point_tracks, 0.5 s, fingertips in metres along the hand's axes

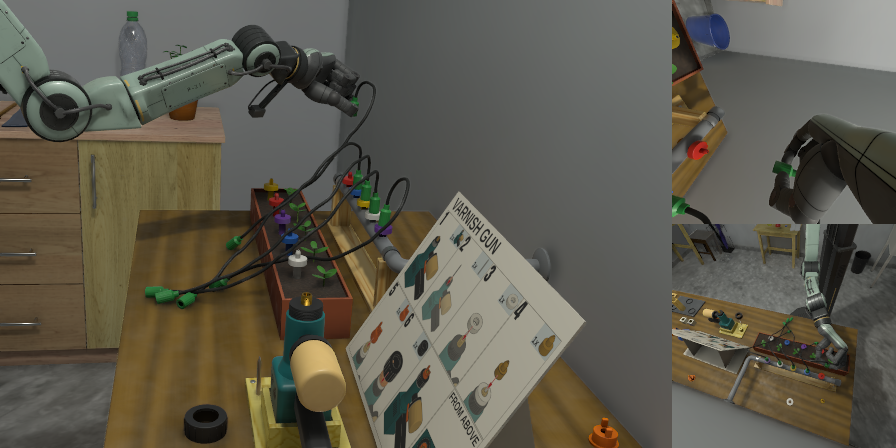R 46 -226 1503, 84 49 23, 1 -45 89, 4, tips 24 39 128, 26 70 130, 8 54 76, -13 52 67. Base. Camera 564, 7 -94 -33
0: (306.1, 73.7, 1.475)
1: (358.7, 108.5, 1.492)
2: (358.6, 104.7, 1.513)
3 thumb: (0.024, 0.039, 0.128)
4 index: (0.026, 0.070, 0.130)
5 middle: (0.008, 0.054, 0.076)
6 ring: (-0.013, 0.052, 0.067)
base: (0.000, 0.000, 0.000)

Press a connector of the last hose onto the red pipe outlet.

0: (302.4, 126.3, 1.512)
1: (355.7, 156.5, 1.529)
2: (355.3, 153.1, 1.547)
3 thumb: (0.026, 0.055, 0.121)
4 index: (0.027, 0.056, 0.123)
